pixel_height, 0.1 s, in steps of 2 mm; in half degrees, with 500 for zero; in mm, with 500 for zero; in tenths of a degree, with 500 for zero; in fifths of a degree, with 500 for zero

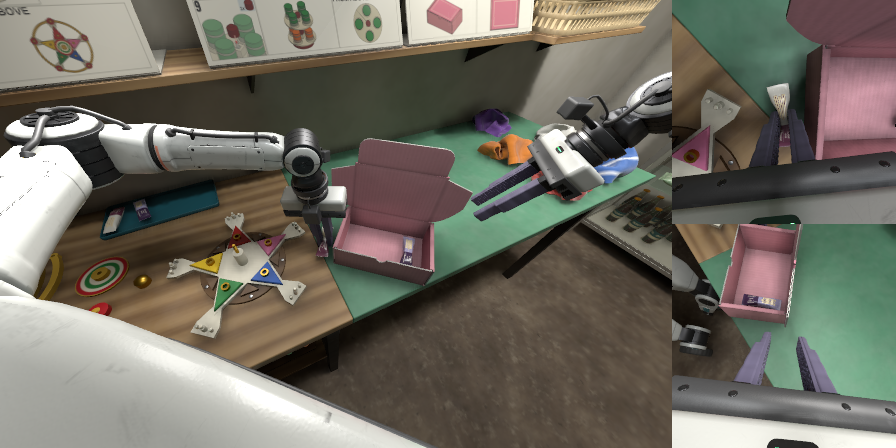R 313 339 349, -50 86 12, 28 3 96, 40. L -28 457 348, 11 99 6, 99 -10 -13, 14. Base. Head 18 49. Camera 1280, 0 75 66, 100 0 0

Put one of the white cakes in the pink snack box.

R480206471 L323233425500500500499 B500500500
